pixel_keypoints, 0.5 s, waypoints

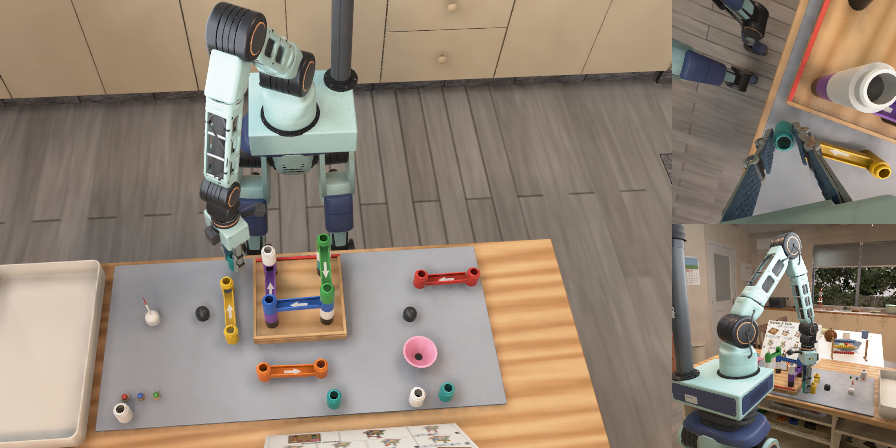R -251 86 1707, -2 55 83, 64 65 -42, 32. Base. Camera 1541, 1 -55 -83

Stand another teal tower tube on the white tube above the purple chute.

R405452435408493436413501443 B500500500
